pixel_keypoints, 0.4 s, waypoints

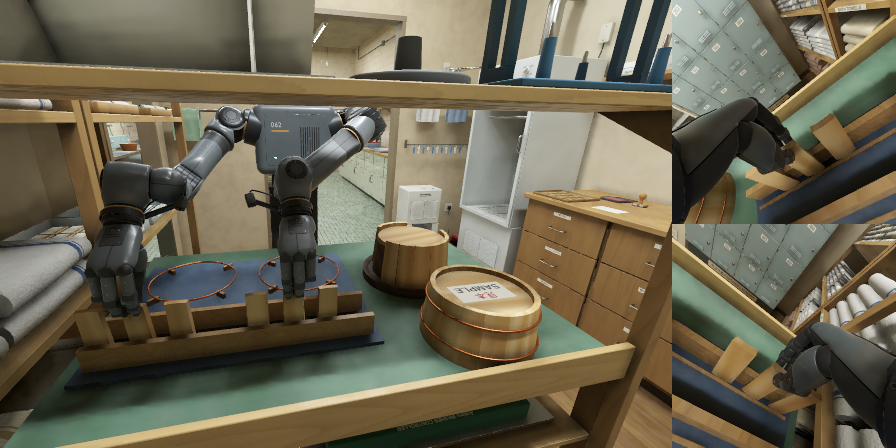R -346 137 519, -1 96 28, 21 28 -94, 7, tips 17 34 124, 24 58 125, 6 57 125, -13 40 66. L -83 122 574, -1 96 28, -21 -28 94, 6, tips 17 -34 123, 24 -56 125, 6 -57 124, -13 -40 65. Base. Camera 1227, 1 -95 -32

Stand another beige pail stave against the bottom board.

R274450451292555448286563460t502519494i499493497m500490496r500500495 L452441456455536454454541462t502483494i499510497m500505498r500500496 B500500500
